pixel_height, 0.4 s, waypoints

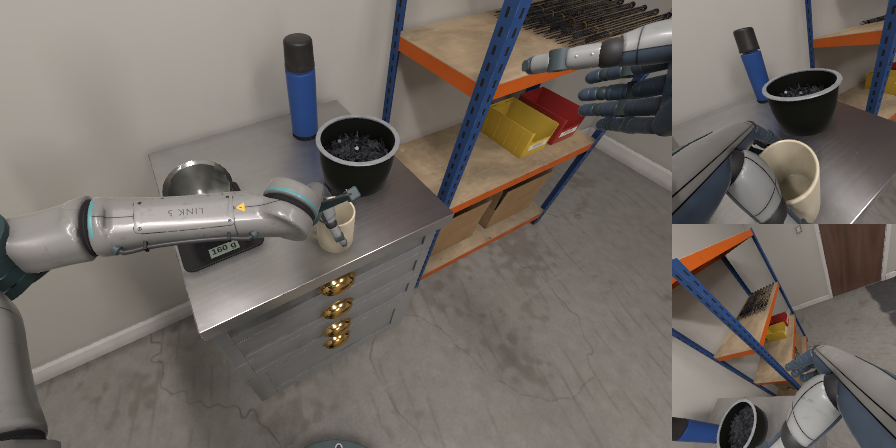R 234 155 321, -52 48 71, 85 36 39, 93, tips 15 -10 122, 21 103 119, 4 105 123, -13 105 119, -28 101 98. L -4 501 428, 41 91 12, 28 1 -96, 93, tips 15 10 122, 21 -104 119, 4 -105 123, -13 -105 120, -28 -102 98. Camera 572, 0 77 64, 100 0 0

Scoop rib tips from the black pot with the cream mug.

R569074417 L330203115503504483500t500500500i500500501m500500500r500500500l500500500
